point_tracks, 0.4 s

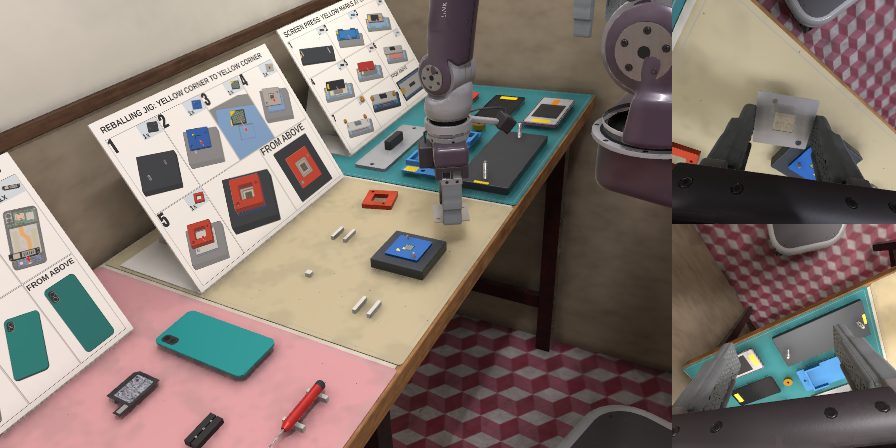R 444 -342 1062, 11 85 51, -73 42 -54, 94. L 183 -28 1010, 11 85 51, -6 52 -85, 55. Base. Camera 570, -11 -85 -51
0: (605.4, -56.1, 1.001)
1: (614.4, 12.7, 1.093)
2: (580.2, 29.1, 1.031)
10: (447.6, 136.6, 0.949)
11: (451.5, 217.5, 0.978)
12: (447.1, 194.4, 1.042)
base: (0.000, 0.000, 0.000)

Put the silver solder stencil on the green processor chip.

0: (604.9, -56.0, 1.001)
1: (613.9, 12.8, 1.092)
2: (579.7, 29.2, 1.031)
10: (415.2, 146.6, 0.917)
11: (434.5, 225.8, 0.951)
12: (404.0, 209.5, 1.004)
